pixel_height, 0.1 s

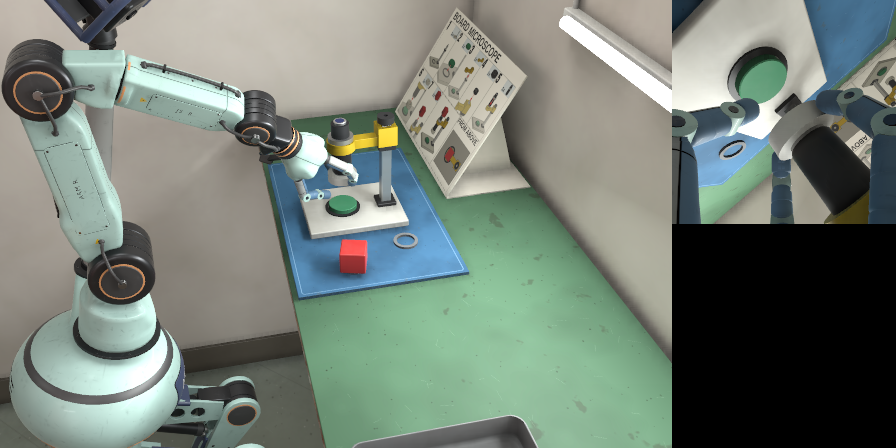R -26 756 1213, 53 76 38, 60 -65 46, 55, tips 0 -31 144, 35 17 146, -34 16 146. Base. Camera 852, -2 58 82, 100 3 0

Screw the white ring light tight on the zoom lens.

R336181096500479501485t500501500i488496497m512496497 B500500500
